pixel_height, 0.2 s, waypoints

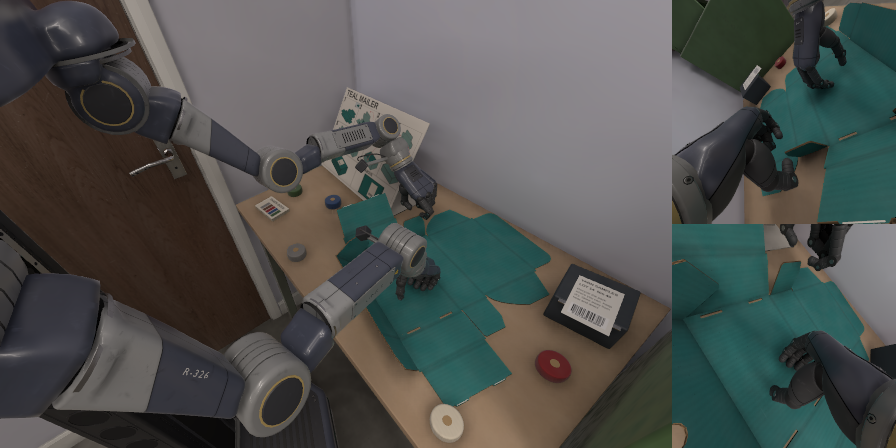R 97 627 453, -15 98 -10, 64 18 75, 39, tips 15 19 125, 21 74 125, 4 73 125, -12 75 122, -28 77 109. L 154 564 645, 13 99 0, -54 8 84, 20, tips 16 -21 106, 17 -69 107, 6 -44 74, -10 -40 65, -22 -39 60. Base. Camera 649, -8 66 74, 99 12 0

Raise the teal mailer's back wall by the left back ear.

R402296000495500506510i500502501m500519504r500501500l500500500 L420221056505508493497t501498500i500501501m500500501r500500501l501500500 B500500500
